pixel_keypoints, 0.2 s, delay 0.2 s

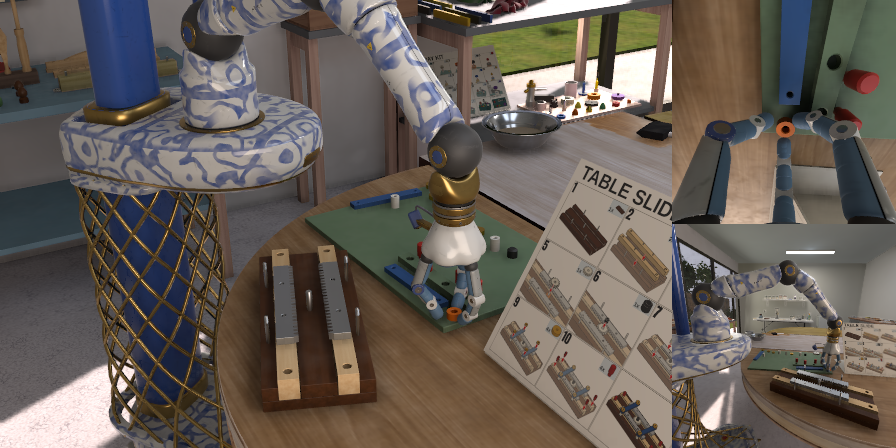R 174 126 1218, 5 90 43, 100 -6 2, 28, tips 0 -22 147, 18 9 146, -19 11 147. Base. Camera 1426, -4 -90 -42

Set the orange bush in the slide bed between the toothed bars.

R617518501607626501623624501t500509500i495499501m507496500 B500500500
